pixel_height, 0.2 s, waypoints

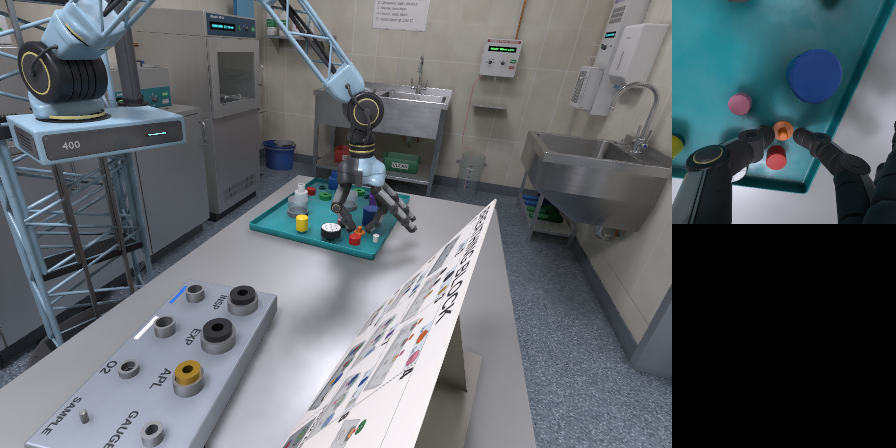R 87 404 843, 8 100 -2, 99 -8 -15, 21, tips 0 -23 176, 30 125 157, 0 21 178, -30 125 157. Base. Camera 439, 3 43 90, 100 -6 0

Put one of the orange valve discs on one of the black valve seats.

R359223035500500500499t500501500i500500500m500499500r500500500 B500500500
